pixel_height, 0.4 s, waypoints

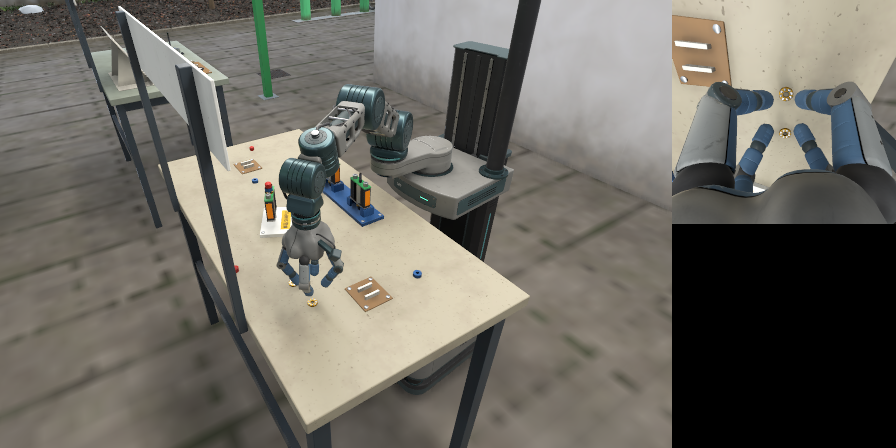R -71 657 709, 1 100 1, -99 0 14, 43, tips 0 -30 157, 31 0 157, 0 31 157, -32 0 158. Base. Camera 732, -1 58 81, 100 2 0

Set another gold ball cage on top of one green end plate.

R310282069499500501498t500501500i499500500m500499500r503500500 B500500500
